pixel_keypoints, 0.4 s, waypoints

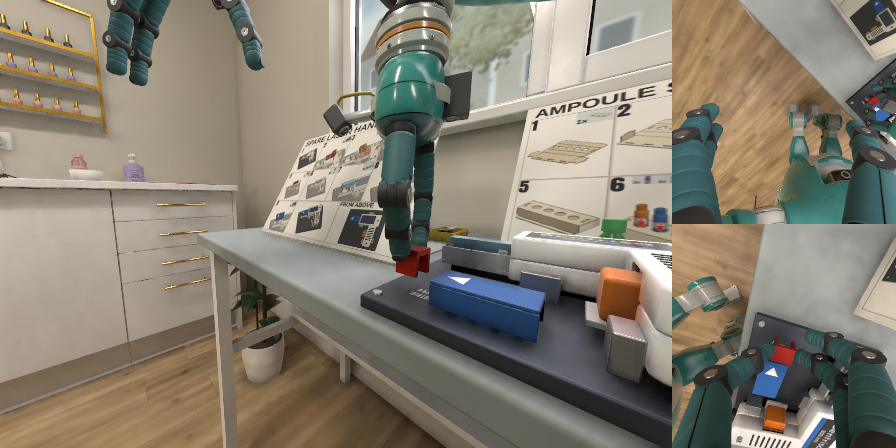R 63 14 208, 0 99 12, 44 -10 89, 24, tips 0 -18 145, 12 29 147, -12 17 147. L -157 -174 238, 0 99 12, 99 2 -14, 126, tips 0 75 145, 12 -74 147, -12 -74 147. Base. Camera 96, 0 -99 -12

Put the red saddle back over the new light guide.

R615270589599458610600460537t500508497m500489496 B500500500
